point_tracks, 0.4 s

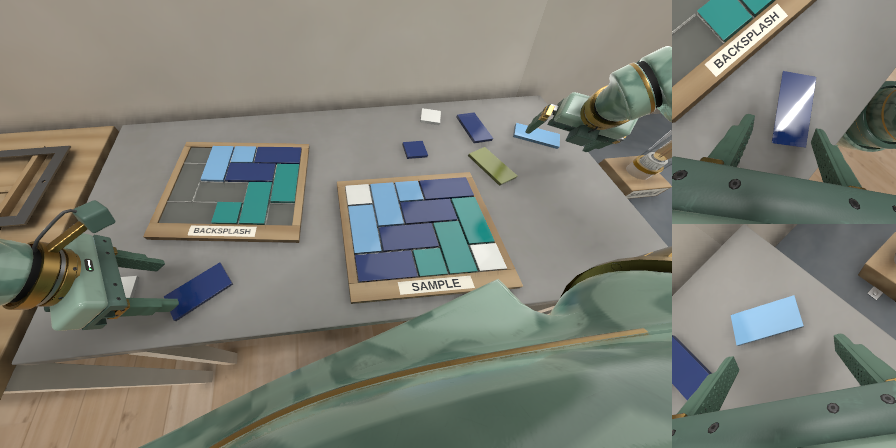R 496 -194 572, 24 2 97, 88 42 -23, 110. L -273 94 401, 33 28 90, 56 71 -42, 66. Base. Head -23 59. Camera 452, 0 -51 -86
0: (600.0, 111.6, 0.456)
1: (528.3, 125.8, 0.587)
2: (591.7, 145.7, 0.557)
10: (59.2, 275.9, 0.293)
11: (166.8, 307.0, 0.383)
12: (151.8, 261.6, 0.419)
base: (0.000, 0.000, 0.000)
head: (-0.397, 1.035)

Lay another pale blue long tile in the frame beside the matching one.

0: (600.0, 111.5, 0.455)
1: (528.2, 125.8, 0.586)
2: (591.7, 145.6, 0.556)
10: (58.6, 276.1, 0.293)
11: (166.4, 307.1, 0.383)
12: (151.4, 261.8, 0.420)
base: (0.000, -0.036, 0.062)
